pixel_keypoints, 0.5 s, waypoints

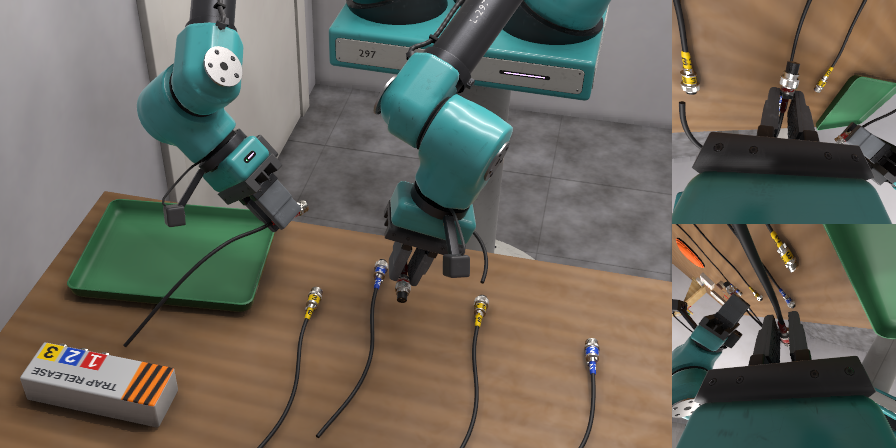R -69 -12 1253, 66 72 23, -46 14 88, 14. L 85 52 1202, -33 75 58, -95 -27 -19, 14. Camera 897, -2 -77 -64

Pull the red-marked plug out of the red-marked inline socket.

R361364511408480537400476526 L560505516549624516565623512
